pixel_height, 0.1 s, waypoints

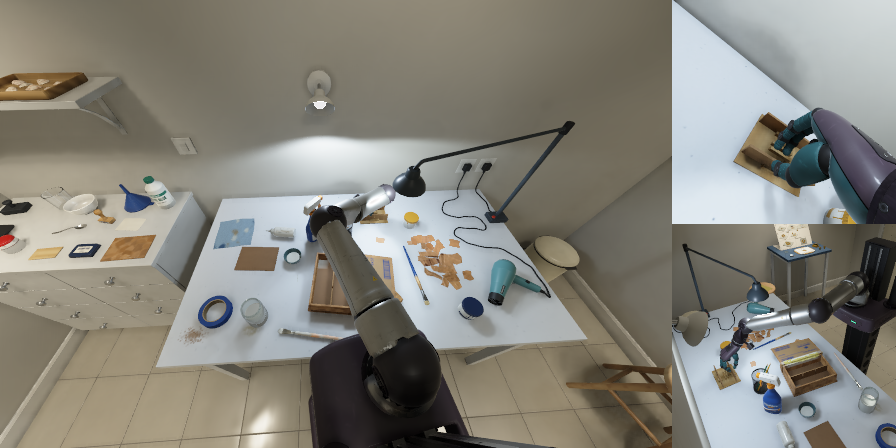R 167 779 754, 0 100 0, -6 0 100, 13, tips 15 33 125, 24 61 125, 6 61 125, -10 40 66, -22 39 59. Base. Camera 849, 0 76 65, 100 0 0

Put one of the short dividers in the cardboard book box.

R369213050500500500499t500500500r500500500l501500500 B500500501
